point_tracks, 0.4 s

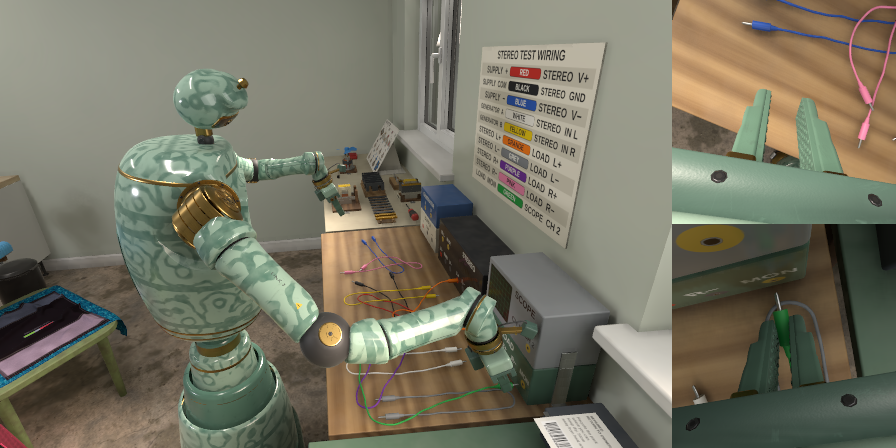R 354 335 821, 45 81 38, 5 41 -91, 11. L 14 -48 1419, 44 76 47, 27 39 -88, 23. Base. Camera 707, -7 -91 -41
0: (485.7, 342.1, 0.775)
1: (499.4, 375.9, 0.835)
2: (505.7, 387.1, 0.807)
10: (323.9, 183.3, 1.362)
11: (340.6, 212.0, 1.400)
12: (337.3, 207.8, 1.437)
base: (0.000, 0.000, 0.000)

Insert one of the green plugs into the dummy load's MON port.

0: (496.5, 341.3, 0.775)
1: (510.7, 377.0, 0.830)
2: (515.1, 384.4, 0.812)
10: (323.9, 183.3, 1.362)
11: (340.5, 212.0, 1.400)
12: (337.3, 207.7, 1.438)
